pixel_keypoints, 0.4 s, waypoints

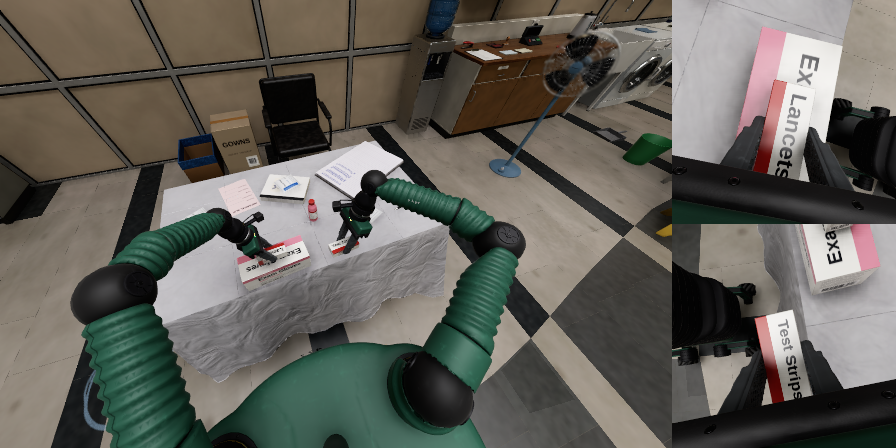R 27 72 773, -29 69 67, -42 -72 56, 40. L -245 108 845, 33 45 83, 42 72 -56, 45. Base. Camera 848, 0 -62 -79

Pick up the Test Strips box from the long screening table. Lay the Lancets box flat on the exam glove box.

R519493500510538504504522496 L414524502437550505433533498 B500500500
